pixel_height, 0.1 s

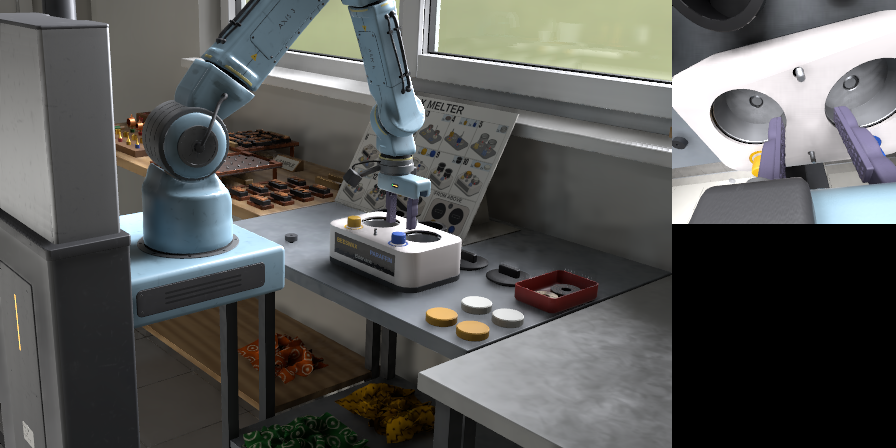R 119 457 1548, 0 100 0, 63 0 -78, 44. Base. Camera 556, 1 29 96, 100 -2 0

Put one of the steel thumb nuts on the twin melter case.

R388198136500500500490 B500500500
